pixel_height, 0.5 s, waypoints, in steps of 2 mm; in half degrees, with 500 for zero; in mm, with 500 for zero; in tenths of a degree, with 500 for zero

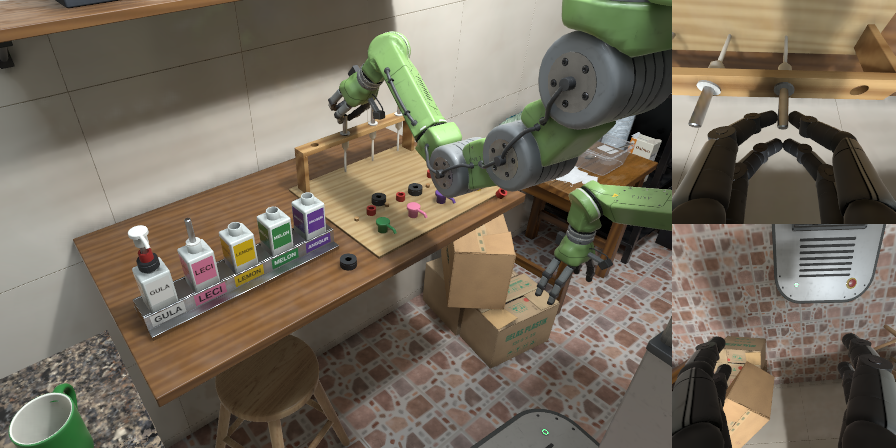R 553 872 929, 0 100 0, -85 0 -53, 126, tips 18 -74 147, 18 74 147, -18 74 147, -18 -74 147. L -2 492 1176, -41 73 54, -80 0 -60, 11, tips 18 12 147, 18 -15 146, -18 -9 147, -18 7 147. Base. Camera 1584, -2 58 81, 100 3 0

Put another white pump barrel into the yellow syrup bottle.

R564283356500500500500 L341111547500500500489t500484492i500523489m500522488r500477487 B500500500
